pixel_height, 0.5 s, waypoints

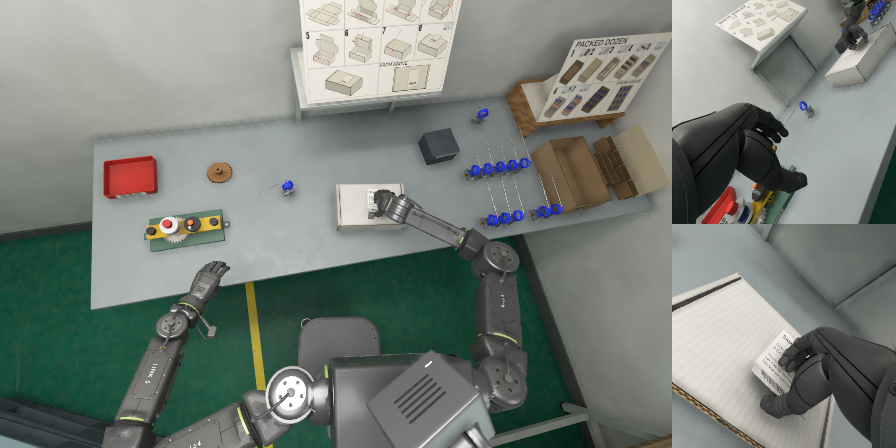R 250 1043 386, 0 99 -11, -10 11 99, 40, tips 14 8 104, 17 61 104, 4 61 104, -11 67 103, -23 67 92. L -242 941 113, 14 93 35, -33 38 -87, 50, tips 13 -8 105, 17 -71 105, 3 -71 105, -10 -71 102, -23 -73 92. Base. Camera 1133, 9 95 29, 100 -9 0

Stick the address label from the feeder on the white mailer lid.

R377211087500500500541t500480499i502535498m500543497r501523500l500520493 L221278193500500500499t500500500i500500500m500500500r500500500l500500500 B500500500
